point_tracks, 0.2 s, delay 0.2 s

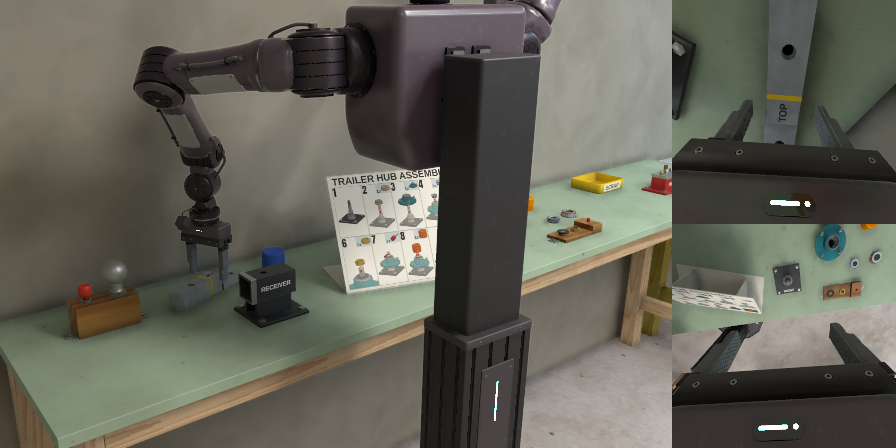R 420 -453 1757, 0 95 31, 84 -17 52, 110. L -296 110 1620, 0 95 31, -89 -14 44, 75. Base. Camera 658, 0 -95 -31
0: (505.2, -7.0, 1.720)
1: (482.9, 44.2, 1.723)
2: (519.8, 42.2, 1.790)
10: (204.4, 221.1, 1.583)
11: (191.3, 266.8, 1.641)
12: (224.2, 273.8, 1.599)
base: (0.000, 0.000, 0.000)

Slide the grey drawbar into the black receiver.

0: (505.1, -7.0, 1.720)
1: (482.8, 44.2, 1.723)
2: (519.7, 42.2, 1.790)
10: (205.6, 234.8, 1.594)
11: (199.3, 281.4, 1.643)
12: (218.3, 285.5, 1.619)
